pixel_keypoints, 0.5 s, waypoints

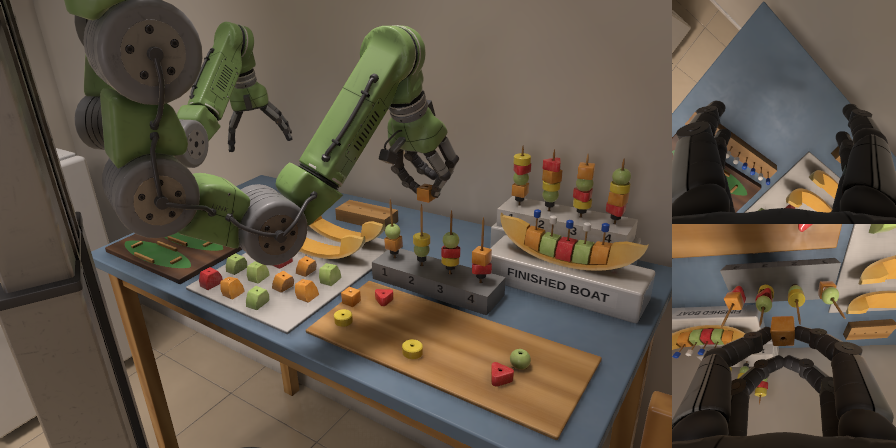R 165 -73 989, 33 69 65, -76 -21 61, 20, tips 18 -18 146, 18 17 146, -18 6 142, -18 -7 143. L -194 -219 1455, 16 80 58, 98 -19 -1, 126, tips 18 74 147, 18 -74 147, -18 -74 147, -18 74 147. Base. Camera 583, -8 -90 -43

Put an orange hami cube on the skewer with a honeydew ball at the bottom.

R572340528593422532581419522t500511496i500483494m500496498r500504498 L412306500451363500396379500 B500500500
